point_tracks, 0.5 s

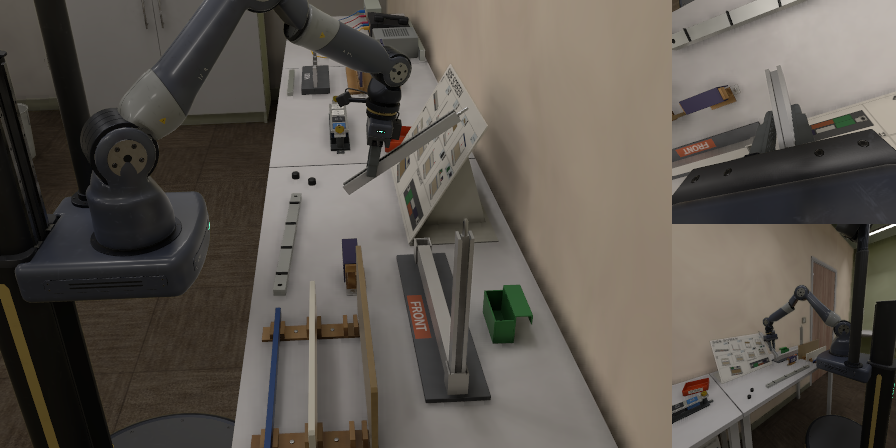R 77 -120 1506, -13 87 48, 2 -48 88, 22. Base. Camera 801, -4 -87 -49
0: (380.0, 114.6, 1.448)
1: (371.0, 171.4, 1.487)
2: (370.5, 163.2, 1.524)
base: (0.000, 0.000, 0.000)

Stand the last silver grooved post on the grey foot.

0: (387.2, 117.1, 1.391)
1: (391.3, 173.6, 1.442)
2: (386.1, 170.2, 1.458)
